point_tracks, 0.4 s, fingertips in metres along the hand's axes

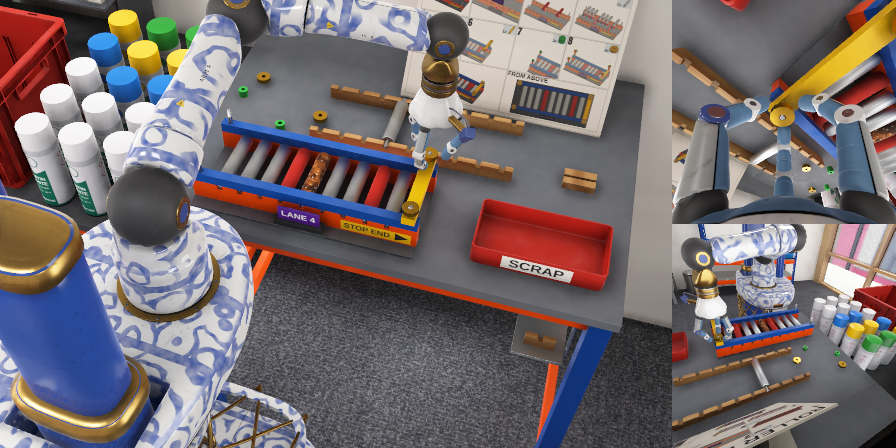R 171 -128 1411, 0 66 75, -100 -1 0, 39, tips 0 -27 147, 24 14 147, -24 14 147. Base. Camera 1077, -1 -66 -75
0: (435.9, 100.4, 1.321)
1: (445.5, 152.2, 1.411)
2: (412.8, 152.0, 1.411)
3 thumb: (0.000, -0.027, 0.147)
4 index: (0.024, 0.014, 0.147)
5 middle: (-0.024, 0.014, 0.147)
base: (0.000, 0.000, 0.000)

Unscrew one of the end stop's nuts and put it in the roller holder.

0: (435.1, 99.4, 1.323)
1: (445.0, 151.4, 1.412)
2: (412.5, 150.7, 1.413)
3 thumb: (0.000, -0.027, 0.146)
